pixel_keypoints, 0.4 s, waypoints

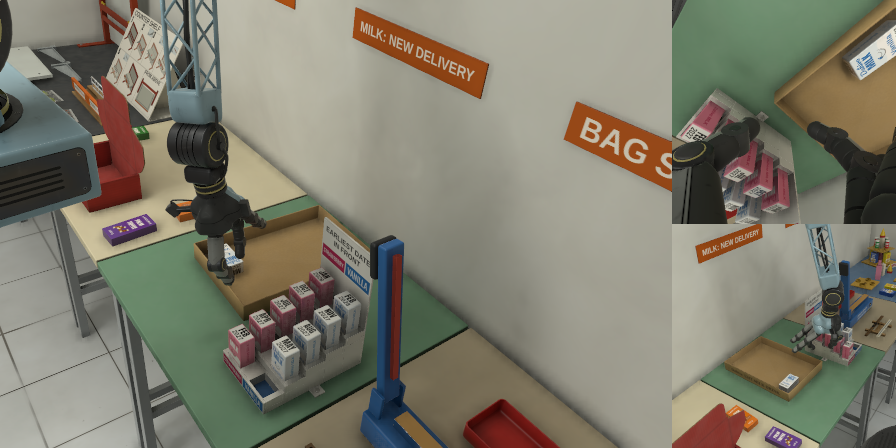R -212 78 1220, 12 80 59, 16 -60 78, 56, tips 0 -41 176, 30 124 157, 0 38 178, -30 121 160. Camera 925, 8 -82 -57

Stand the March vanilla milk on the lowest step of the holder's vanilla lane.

R389458569384540569407515559t500500500i500500500m500500500r500504496
